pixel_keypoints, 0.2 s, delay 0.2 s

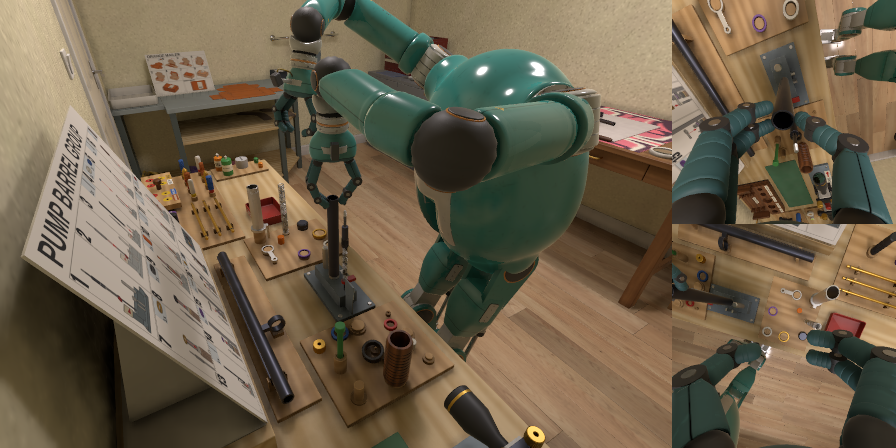R -97 -215 862, -15 92 36, -75 -34 57, 44, tips 0 -31 129, 12 30 131, -12 30 131. L -6 -53 745, 0 84 54, 99 -6 10, 21, tips 0 20 145, 12 -20 147, -12 -17 146. Base. Camera 617, -1 -84 -54

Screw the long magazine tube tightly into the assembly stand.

R465286500469370498449361502t500499500i500500500m500500500 L496377501501455515491465488t500499500i500501500m500501500 B500500500
